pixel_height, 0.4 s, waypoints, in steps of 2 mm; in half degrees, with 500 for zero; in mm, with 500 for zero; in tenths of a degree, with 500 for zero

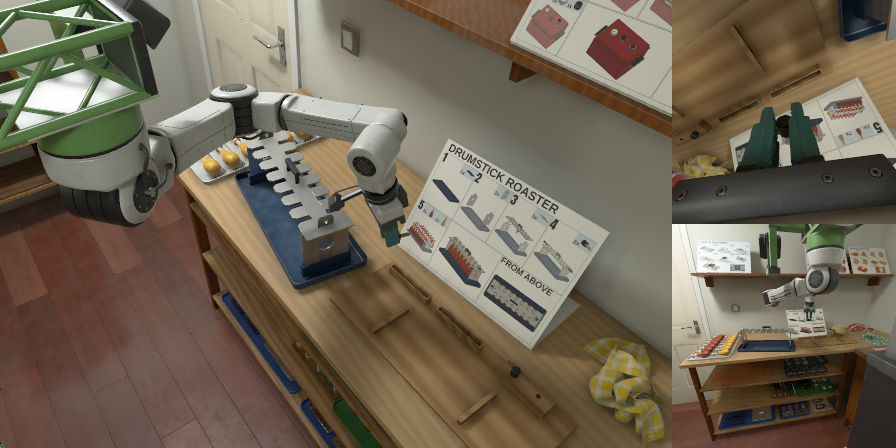R 111 782 797, 21 98 7, -32 0 95, 17. Base. Camera 1905, 0 68 73, 100 0 0

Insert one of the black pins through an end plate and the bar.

R371233557500422501493
